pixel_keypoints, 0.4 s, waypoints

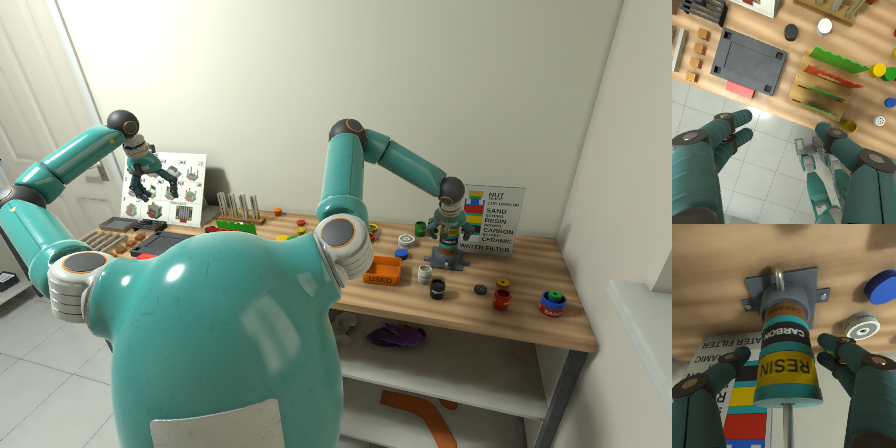R 356 34 1127, 26 51 82, -92 -13 37, 74, tips 0 -46 145, 12 45 146, -12 45 147. L -533 -90 1094, 7 72 70, 100 -6 -3, 70, tips 0 44 145, 12 -43 146, -12 -43 146. Base. Camera 708, -6 -87 -49

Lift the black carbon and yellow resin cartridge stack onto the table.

R611485502625518503598513500t500505500i500495500m500495500 L307405500340453500309456500t500500500i500501500m500501500 B500500500
